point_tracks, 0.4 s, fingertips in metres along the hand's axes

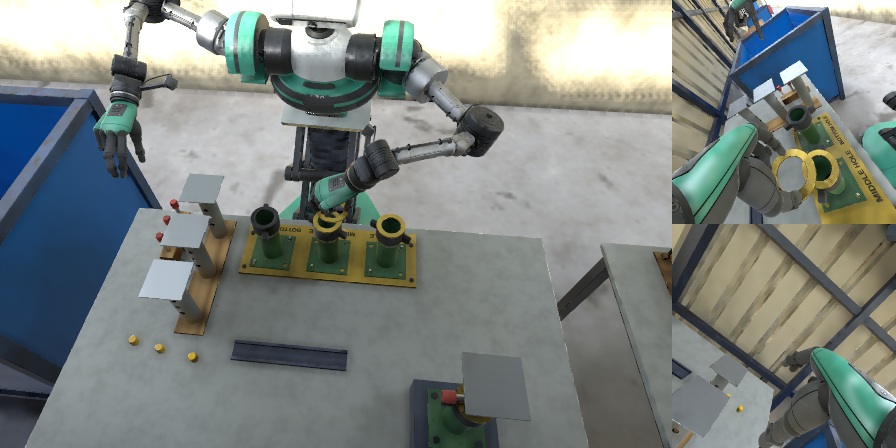R -469 -136 946, -1 90 44, -4 44 -90, 94, tips 15 -8 124, 24 101 125, 6 102 125, -10 40 66, -21 39 60. L -10 -41 996, 2 50 87, 100 -2 -1, 36, tips 14 -12 125, 15 -80 125, 6 -46 62, -11 -43 56, -22 -42 51. Base. Camera 1074, -1 -58 -81
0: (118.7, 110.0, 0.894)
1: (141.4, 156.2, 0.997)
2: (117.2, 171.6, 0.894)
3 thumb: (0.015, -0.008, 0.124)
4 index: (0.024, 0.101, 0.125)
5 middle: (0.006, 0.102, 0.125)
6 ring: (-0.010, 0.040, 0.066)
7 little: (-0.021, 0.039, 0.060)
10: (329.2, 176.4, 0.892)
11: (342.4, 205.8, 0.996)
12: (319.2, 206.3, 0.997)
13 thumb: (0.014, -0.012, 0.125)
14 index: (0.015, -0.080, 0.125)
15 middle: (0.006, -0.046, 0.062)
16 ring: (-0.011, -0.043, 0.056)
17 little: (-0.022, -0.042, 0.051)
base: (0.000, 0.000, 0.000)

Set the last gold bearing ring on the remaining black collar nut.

0: (118.8, 110.0, 0.894)
1: (141.5, 156.2, 0.998)
2: (117.3, 171.6, 0.895)
5 middle: (0.007, 0.102, 0.125)
6 ring: (-0.010, 0.040, 0.065)
10: (283.3, 174.0, 0.919)
11: (298.2, 203.1, 1.022)
12: (282.1, 201.2, 1.027)
13 thumb: (0.016, -0.046, 0.117)
14 index: (0.018, -0.049, 0.117)
15 middle: (0.006, -0.045, 0.063)
